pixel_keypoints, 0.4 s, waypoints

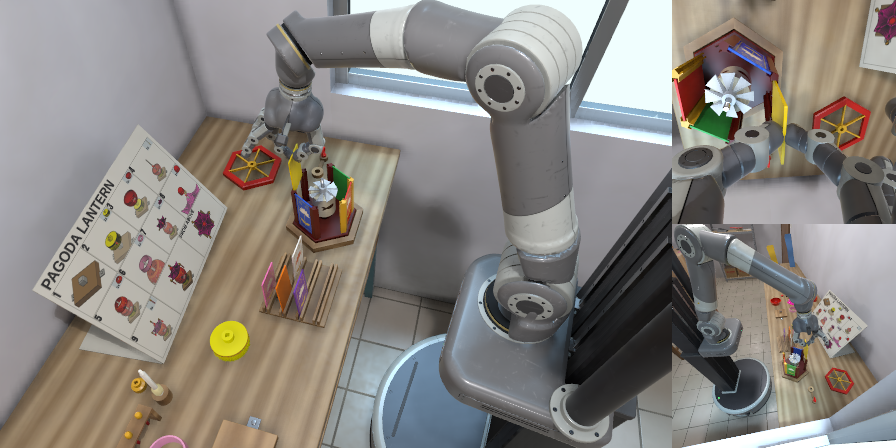R -92 -155 1047, -10 52 85, -96 -27 6, 0, tips 0 -12 175, 30 95 176, 0 8 178, -30 95 176. Base. Camera 970, -2 -61 -79

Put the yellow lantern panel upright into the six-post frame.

R460360547464415543456412543t500511495i500500500m500481490r500500500 B501500500
